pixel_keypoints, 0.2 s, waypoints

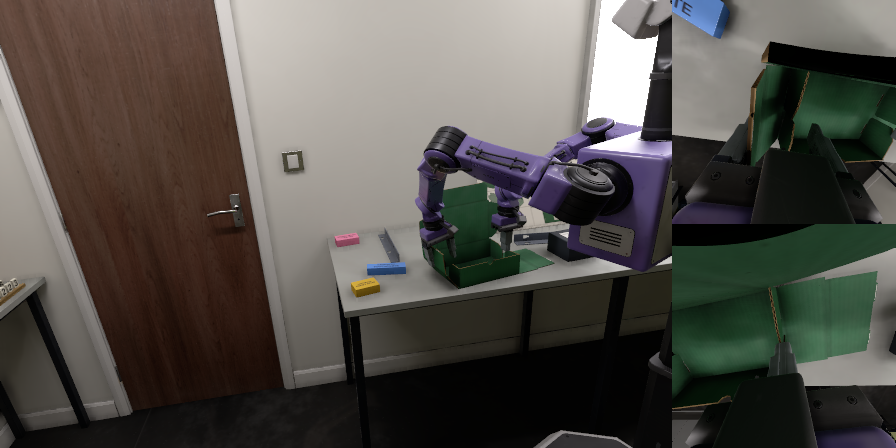R 599 80 1397, 9 93 35, 96 -18 23, 0. L 359 115 1341, 30 87 39, 91 -38 15, 72. Base. Camera 695, -10 -93 -35

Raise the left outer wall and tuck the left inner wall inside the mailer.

R669491505665538505670536505 L600504506619540505599556508
